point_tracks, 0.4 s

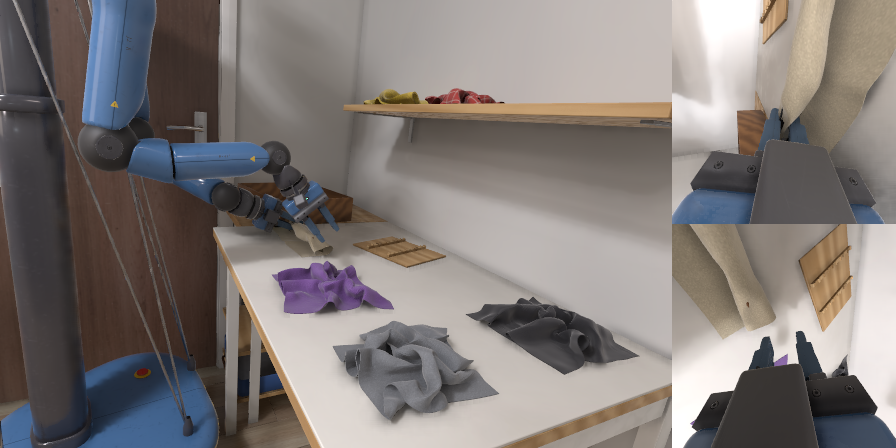R -23 18 968, 52 75 41, 78 -61 11, 34. L -117 1 1161, 80 33 49, -42 90 8, 15. Base. Camera 336, 8 -96 -25
0: (298.7, 192.6, 0.919)
1: (317.3, 237.1, 0.965)
2: (334.5, 223.7, 0.971)
10: (259.5, 209.3, 1.102)
11: (293.4, 228.6, 1.162)
12: (298.2, 218.0, 1.160)
base: (0.000, 0.000, 0.000)

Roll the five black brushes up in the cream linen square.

0: (311.2, 184.3, 0.934)
1: (316.0, 232.8, 0.971)
2: (335.3, 224.3, 0.985)
10: (259.5, 209.2, 1.102)
11: (293.6, 228.2, 1.162)
12: (298.1, 218.3, 1.160)
